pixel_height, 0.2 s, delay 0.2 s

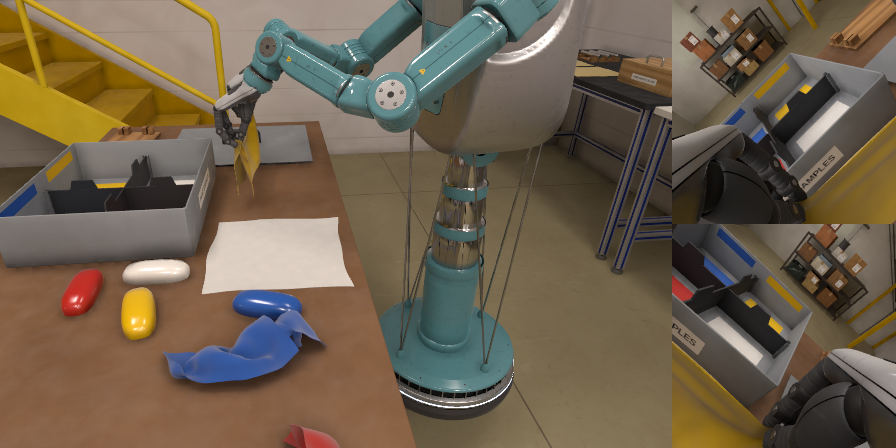R -241 343 1227, 0 100 0, -100 0 -7, 0, tips 14 39 125, 22 50 126, 4 48 126. L -227 343 1030, 0 100 0, 100 0 7, 0, tips 15 -40 125, 24 -50 125, 4 -49 125. Base. Camera 510, 0 48 88, 100 0 0

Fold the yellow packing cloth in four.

R243115167500500500500t503521491i498488494m502493496 L234139167500499500500t502480492i496512495m501505498 B500500500
